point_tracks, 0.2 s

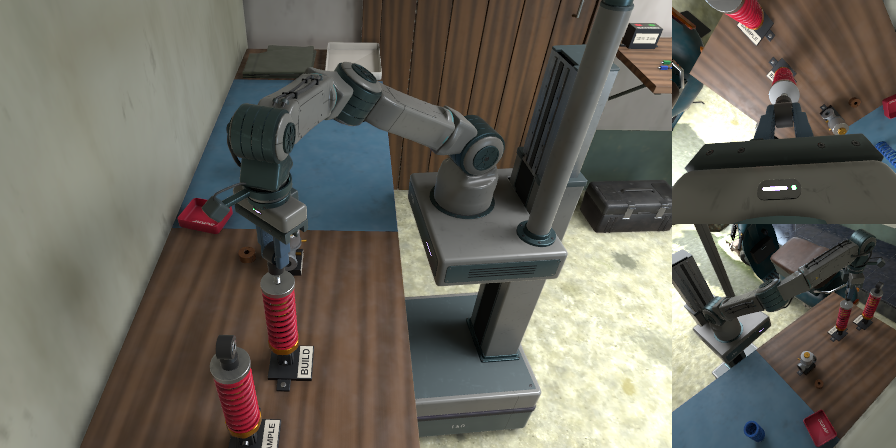R -98 50 797, -1 75 66, -75 -44 49, 23. Base. Camera 1662, 0 -76 -65
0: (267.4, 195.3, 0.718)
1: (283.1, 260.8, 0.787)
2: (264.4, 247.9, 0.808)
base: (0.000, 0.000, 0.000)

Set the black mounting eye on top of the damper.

0: (267.8, 199.5, 0.724)
1: (281.1, 262.6, 0.796)
2: (266.8, 252.7, 0.812)
